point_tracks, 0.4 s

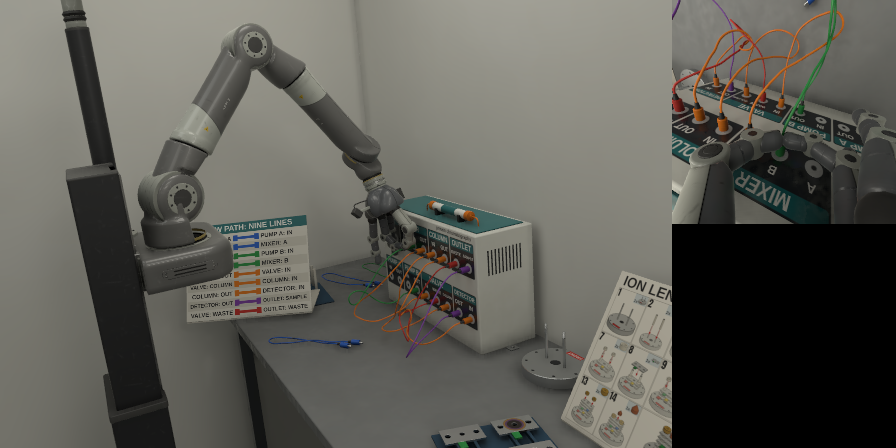R 179 65 1637, 41 91 2, -44 18 88, 0, tips 0 -13 159, 30 97 175, 0 8 161, -30 97 175. Base. Camera 689, -11 -96 -25
0: (384.5, 206.1, 1.635)
1: (405.0, 247.1, 1.628)
2: (401.0, 248.2, 1.646)
3: (0.000, -0.013, 0.159)
4: (0.030, 0.097, 0.175)
5: (0.000, 0.008, 0.161)
6: (-0.030, 0.097, 0.175)
base: (0.000, 0.000, 0.000)

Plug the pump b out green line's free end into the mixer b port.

0: (384.6, 206.1, 1.635)
1: (406.5, 246.7, 1.624)
2: (400.0, 248.5, 1.652)
3: (0.000, -0.020, 0.159)
4: (0.030, 0.120, 0.161)
5: (0.000, 0.017, 0.160)
6: (-0.030, 0.123, 0.159)
